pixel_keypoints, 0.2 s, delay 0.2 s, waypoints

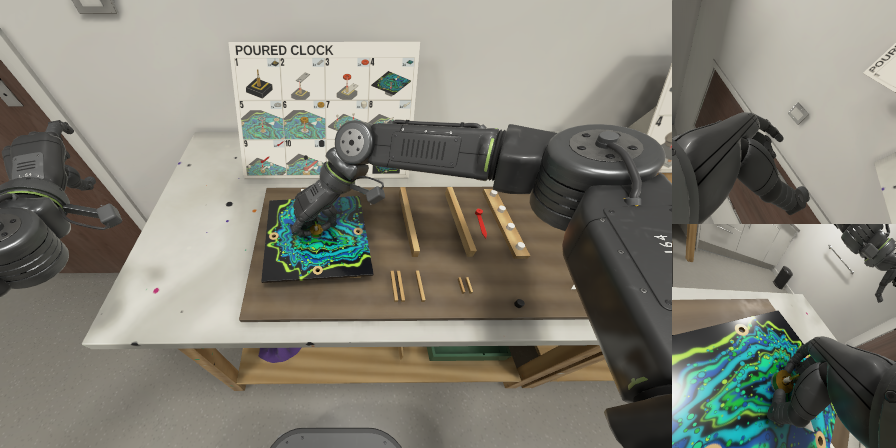R -40 17 581, 2 63 77, -93 29 -21, 12, tips 13 21 91, 15 55 91, 5 36 55, -8 34 50, -18 33 45. L -405 -107 457, -28 -23 93, 19 94 29, 45, tips 13 0 102, 13 -79 103, 5 -37 62, -8 -34 55, -18 -33 51. Base. Head 0 50. Camera 499, 0 -64 -77

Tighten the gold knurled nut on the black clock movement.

R475447501483514490475509510t501507497i501492497m500501498r500501498l500501499 L188399500252425499235369502t501499500i501500500m500500501r500500500l500500500 B500500500 E500500
